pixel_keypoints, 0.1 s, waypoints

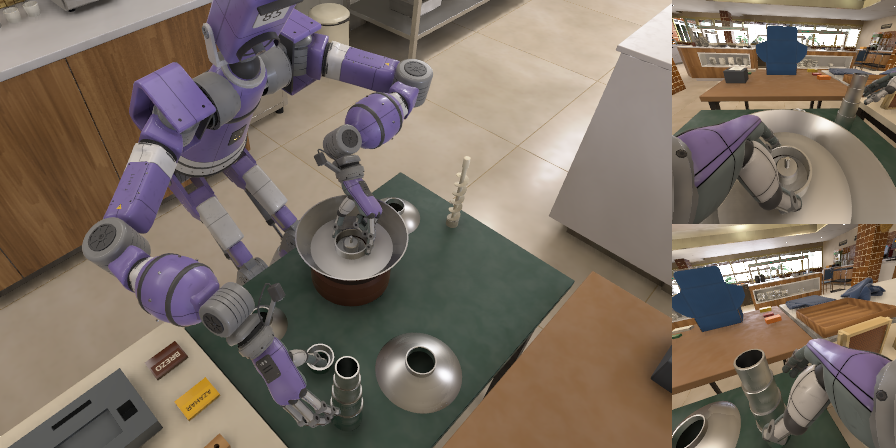R -18 284 868, 66 39 64, 21 72 -66, 77, tips 15 1 124, 21 93 125, 4 93 125, -12 93 122. L 34 38 1122, -30 91 30, -83 -40 39, 46, tips 13 -7 125, 13 -91 126, 6 -45 63, -10 -43 55. Base. Camera 977, -1 -67 -74

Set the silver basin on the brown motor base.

R438719499483701501495783497t500500500i500499501m500500500r500500500 L531457511504523508523537513t505457490i506546492m500500500r500500500 B500499500
